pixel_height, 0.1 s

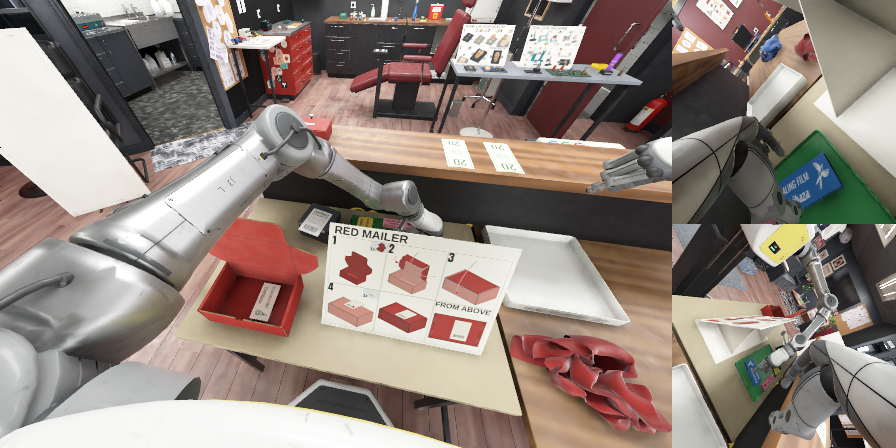R 569 304 371, -10 91 41, -99 -6 -10, 22, tips 14 24 134, 16 78 135, 7 47 81, -11 43 72. L 278 590 449, 4 98 20, -99 1 17, 45, tips 12 -9 134, 17 -93 135, 7 -47 80, -10 -43 71. Base. Head 10 48. Camera 660, 0 75 67, 100 0 0

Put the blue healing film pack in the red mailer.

R605187357500500500501t500500500i500500500m500500500r500500500 L420241069501499499501t501500500i500501500m500500500 B500500500
